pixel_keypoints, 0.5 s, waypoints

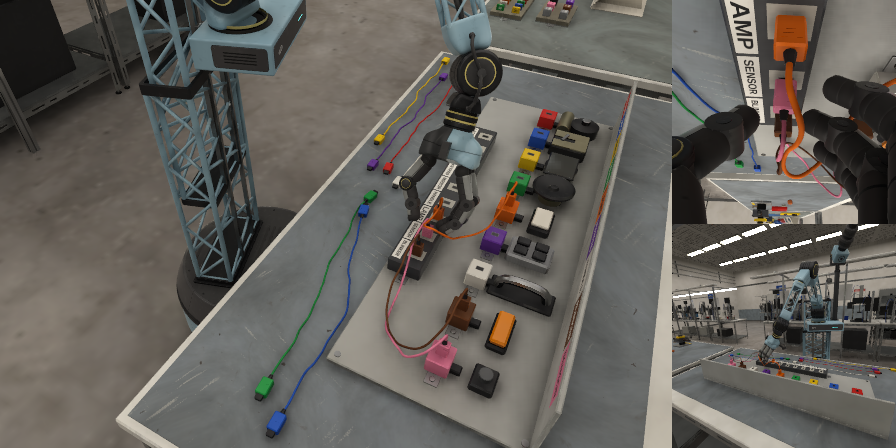R 187 -16 993, -24 93 28, 88 33 -35, 34, tips 0 -33 176, 30 39 179, 0 24 178, -30 39 178. Base. Camera 773, 0 -72 -69

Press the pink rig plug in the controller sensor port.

R611399500588484494598489506t500520500i500500500m500481496r500500500 B500500500
